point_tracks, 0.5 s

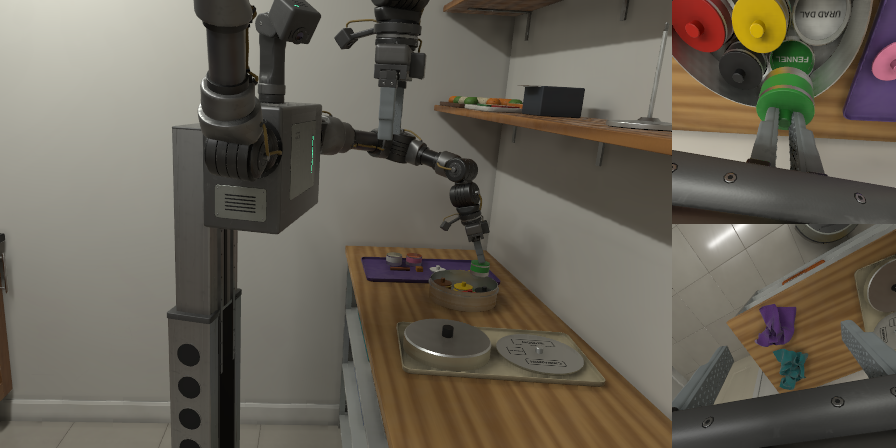R 84 -147 836, -5 97 24, 21 -23 95, 110. L 457 107 1708, 29 94 16, 19 -22 96, 13. Base. Camera 624, 5 -97 -24
0: (395.3, 46.5, 0.807)
1: (384.2, 130.8, 0.774)
2: (393.7, 125.6, 0.898)
10: (470.8, 221.0, 1.688)
11: (479.8, 255.5, 1.724)
12: (480.5, 258.4, 1.692)
base: (0.000, 0.000, 0.000)

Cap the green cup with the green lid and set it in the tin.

0: (395.4, 46.6, 0.807)
1: (384.3, 130.9, 0.774)
2: (393.8, 125.7, 0.898)
10: (468.4, 241.0, 1.706)
11: (477.5, 275.4, 1.735)
12: (477.8, 277.4, 1.716)
base: (0.000, 0.000, -0.001)
